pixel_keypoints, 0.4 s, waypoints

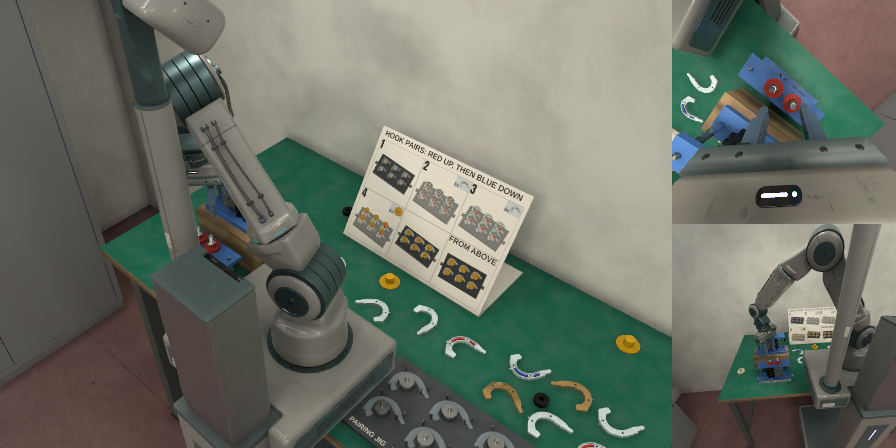R -304 -28 1474, 3 88 47, -100 4 -2, 43. Base. Camera 1971, -1 -75 -66

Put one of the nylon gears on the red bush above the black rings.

R339377545364445550330446551 B500500500
